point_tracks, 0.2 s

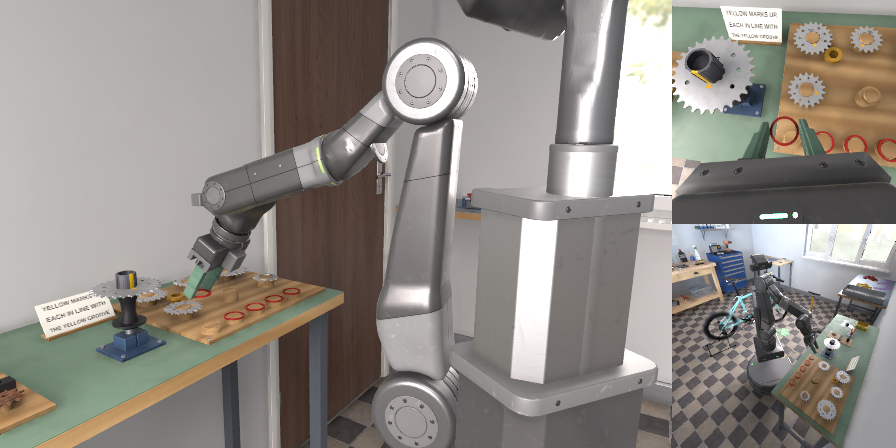R -258 120 922, -50 79 36, 39 -17 91, 41. Base. Camera 381, 0 -98 -19
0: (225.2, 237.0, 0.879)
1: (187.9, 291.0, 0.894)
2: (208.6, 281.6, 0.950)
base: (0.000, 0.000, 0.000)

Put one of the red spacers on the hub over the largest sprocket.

0: (211.5, 214.8, 0.859)
1: (173.9, 268.5, 0.880)
2: (192.4, 261.5, 0.927)
